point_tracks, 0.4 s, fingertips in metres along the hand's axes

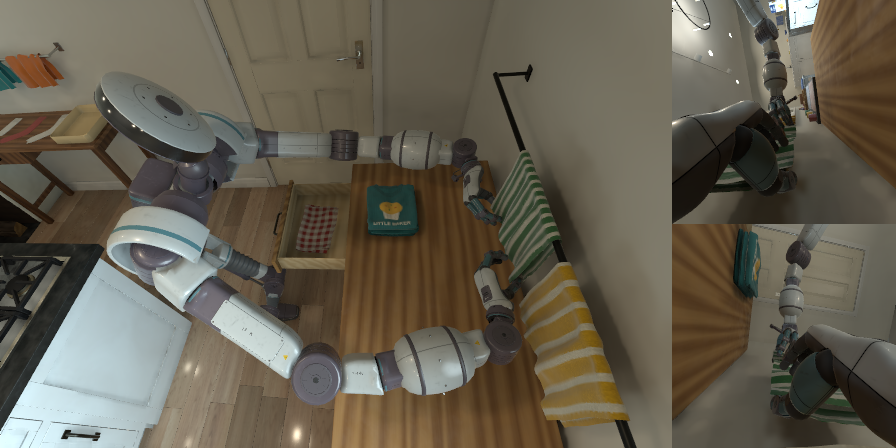R 502 137 950, 79 -31 53, -52 -79 32, 49, tips 22 23 153, 30 93 155, 6 93 154. L 530 -32 1067, 70 69 -20, 65 -49 58, 47, tips 22 -25 153, 30 -92 154, 6 -92 154. Base. Camera 1886, -12 -58 -81
0: (483.9, 286.6, 0.886)
1: (514.7, 279.9, 0.939)
2: (498.4, 260.0, 0.961)
3 thumb: (0.022, 0.023, 0.153)
4 index: (0.030, 0.093, 0.155)
5 middle: (0.006, 0.093, 0.154)
10: (467.6, 189.0, 1.090)
11: (499.5, 208.7, 1.086)
12: (492.2, 218.2, 1.047)
13 thumb: (0.022, -0.025, 0.153)
14 index: (0.030, -0.092, 0.154)
15 middle: (0.006, -0.092, 0.154)
base: (0.000, 0.000, 0.000)

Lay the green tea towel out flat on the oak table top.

0: (480.4, 286.8, 0.886)
1: (510.4, 278.8, 0.940)
2: (496.0, 261.1, 0.959)
3 thumb: (0.022, 0.029, 0.153)
4 index: (0.030, 0.088, 0.154)
5 middle: (0.006, 0.091, 0.154)
10: (463.9, 188.8, 1.093)
11: (495.4, 208.8, 1.087)
12: (488.6, 217.5, 1.052)
13 thumb: (0.021, -0.029, 0.153)
14 index: (0.030, -0.088, 0.154)
15 middle: (0.006, -0.090, 0.154)
